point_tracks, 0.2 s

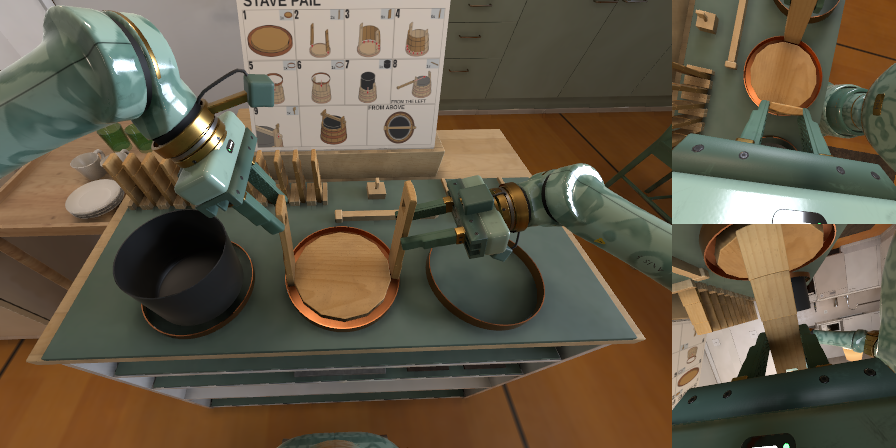R 106 8 419, -95 21 21, 3 78 -62, 40. L -82 -17 377, 47 53 70, 3 79 -62, 39. Base. Camera 486, 0 -62 -78
0: (491.3, 210.4, 0.393)
1: (401.8, 212.9, 0.438)
2: (409.3, 244.6, 0.400)
10: (202.6, 145.3, 0.292)
11: (271.8, 227.4, 0.359)
12: (276.2, 194.2, 0.395)
base: (0.000, 0.000, 0.000)

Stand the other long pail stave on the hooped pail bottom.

0: (488.8, 214.4, 0.400)
1: (401.4, 218.8, 0.441)
2: (407.5, 245.1, 0.410)
10: (202.8, 145.8, 0.293)
11: (272.4, 224.5, 0.362)
12: (276.1, 196.9, 0.393)
